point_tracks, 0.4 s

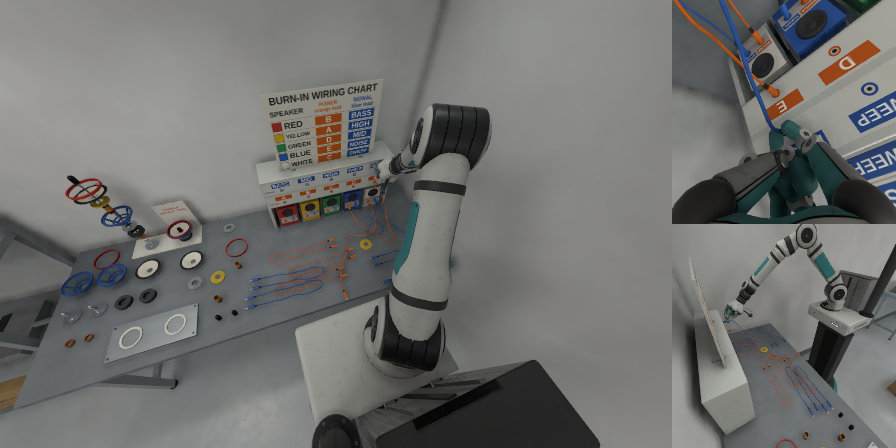R 198 -224 1009, -20 -4 98, -23 -97 -9, 20, tips 0 35 64, -15 13 84, 6 -2 141, -11 -1 141, 15 3 79. Base. Camera 919, 0 -61 -80
0: (390.9, 167.8, 0.892)
1: (380.0, 177.6, 1.011)
2: (378.1, 168.8, 1.007)
3: (0.000, 0.035, 0.064)
4: (-0.015, 0.013, 0.084)
5: (0.006, -0.002, 0.141)
6: (-0.011, -0.001, 0.141)
7: (0.015, 0.003, 0.079)
base: (0.000, 0.000, 0.000)

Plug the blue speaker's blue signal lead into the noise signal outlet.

0: (390.0, 166.3, 0.893)
1: (379.1, 175.7, 1.012)
2: (377.4, 167.7, 1.009)
3: (0.000, 0.033, 0.091)
4: (0.006, -0.002, 0.024)
5: (-0.001, 0.004, 0.141)
6: (-0.005, 0.010, 0.145)
7: (-0.005, 0.005, 0.020)
